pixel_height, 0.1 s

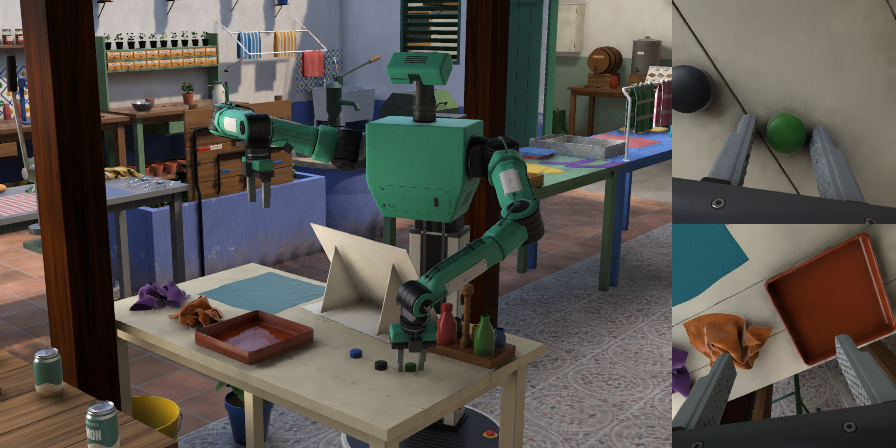R -219 511 2375, 1 100 1, 52 0 -85, 79. L 184 873 2054, -2 96 29, 100 -1 10, 43. Base. Camera 887, 0 24 97, 100 1 0

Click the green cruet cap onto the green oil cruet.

R258200377 L410364016500501500460
